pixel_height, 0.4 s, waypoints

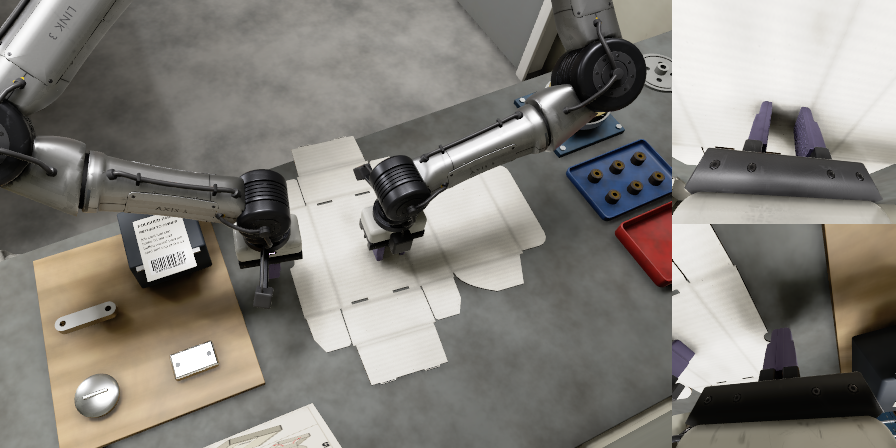R -85 808 417, 0 100 0, -98 0 -20, 0. L 108 852 479, 0 100 0, 95 0 30, 30. Base. Camera 866, 2 85 52, 100 -2 0

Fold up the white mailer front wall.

R278272022500488500501 L387246011500500501499 B500500500
